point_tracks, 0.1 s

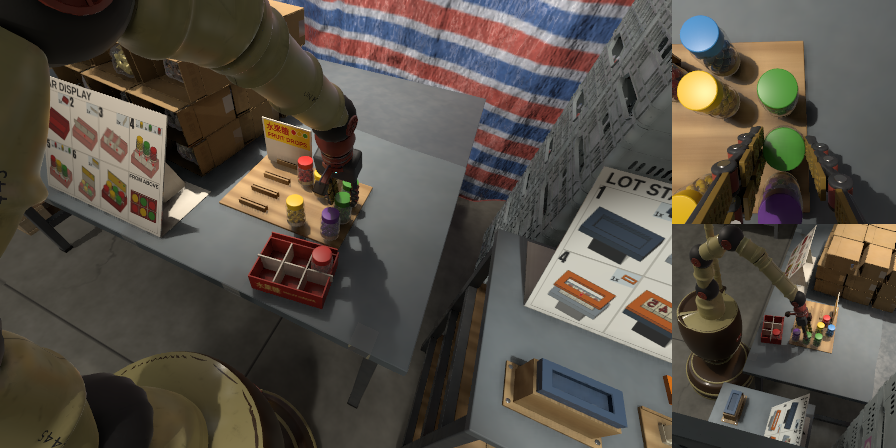R 17 -68 775, 8 41 91, 92 32 -23, 42. Base. Camera 632, 4 -65 -76
0: (338.3, 169.2, 0.666)
1: (330.6, 192.6, 0.782)
2: (353.3, 200.0, 0.768)
base: (0.000, 0.000, 0.000)

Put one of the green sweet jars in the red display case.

0: (338.8, 166.1, 0.660)
1: (332.7, 190.6, 0.775)
2: (352.0, 196.9, 0.763)
